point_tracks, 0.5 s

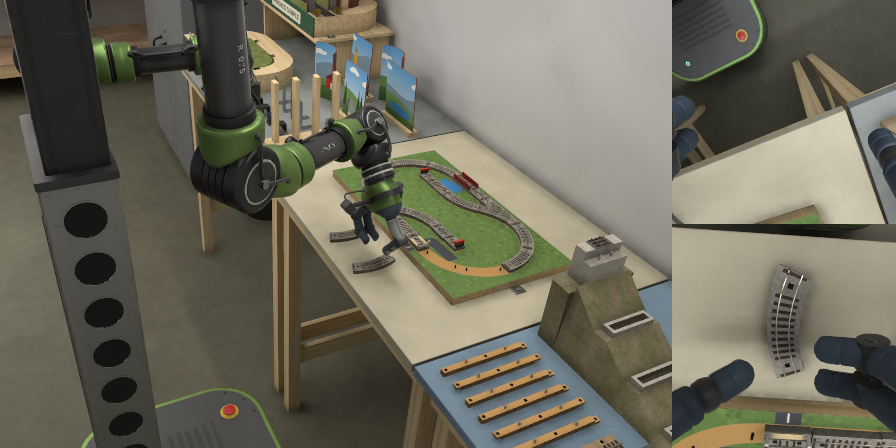R 83 46 1323, -2 84 54, -57 -46 69, 35, tips 0 -27 129, 12 26 131, -12 26 131. L -210 -195 1519, -5 83 56, 8 -55 83, 116, tips 0 67 145, 12 -66 146, -12 -66 146. Base. Camera 1663, 4 -83 -55
0: (380.9, 193.8, 1.258)
1: (385.9, 253.4, 1.305)
2: (368.8, 239.8, 1.342)
3: (0.000, -0.027, 0.129)
4: (0.012, 0.026, 0.131)
5: (-0.012, 0.026, 0.131)
10: (240.1, 86.3, 1.452)
11: (247.4, 123.5, 1.575)
12: (235.9, 150.4, 1.462)
13: (0.000, 0.067, 0.145)
14: (0.012, -0.066, 0.146)
15: (-0.012, -0.066, 0.146)
base: (0.000, 0.000, 0.000)

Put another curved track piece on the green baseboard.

0: (377.5, 200.7, 1.263)
1: (380.7, 260.7, 1.307)
2: (366.4, 246.0, 1.348)
10: (240.2, 86.3, 1.452)
11: (247.5, 123.4, 1.575)
12: (236.0, 150.5, 1.462)
